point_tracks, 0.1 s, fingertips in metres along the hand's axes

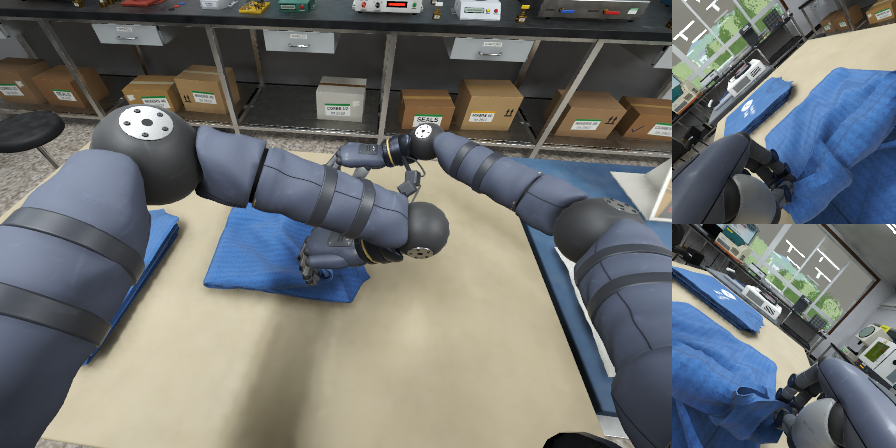R 0 -88 691, -45 54 71, -88 -39 -26, 0, tips 18 51 119, 24 59 126, 4 55 125, -13 51 122, -28 52 109. L -25 78 545, -20 60 77, 94 34 -3, 0, tips 18 -53 118, 22 -63 127, 4 -56 125, -13 -50 122, -28 -52 109. Base. Head -7 49. Camera 546, 0 -66 -75
0: (361.3, 148.4, 0.606)
1: (338.8, 187.1, 0.694)
2: (331.3, 183.5, 0.689)
3 thumb: (0.018, 0.051, 0.119)
4 index: (0.024, 0.059, 0.126)
5 middle: (0.004, 0.055, 0.125)
6 ring: (-0.013, 0.051, 0.122)
7 little: (-0.028, 0.052, 0.109)
10: (334.5, 226.7, 0.452)
11: (326.8, 267.0, 0.544)
12: (316.6, 263.2, 0.545)
13 thumb: (0.018, -0.053, 0.118)
14 index: (0.022, -0.063, 0.127)
15 middle: (0.004, -0.056, 0.125)
16 ring: (-0.013, -0.050, 0.122)
17 little: (-0.028, -0.052, 0.109)
base: (0.000, 0.000, 0.000)
head: (-0.121, 0.850)

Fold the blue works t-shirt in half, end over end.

0: (365.1, 153.3, 0.614)
1: (342.7, 191.1, 0.702)
2: (335.3, 187.7, 0.697)
3 thumb: (0.020, 0.076, 0.103)
4 index: (0.019, 0.033, 0.114)
5 middle: (0.004, 0.045, 0.120)
6 ring: (-0.013, 0.050, 0.122)
10: (340.1, 232.6, 0.460)
11: (331.6, 271.3, 0.552)
12: (321.6, 267.6, 0.553)
13 thumb: (0.020, -0.075, 0.104)
14 index: (0.020, -0.033, 0.114)
15 middle: (0.005, -0.045, 0.119)
17 little: (-0.027, -0.052, 0.109)
head: (-0.119, 0.850)
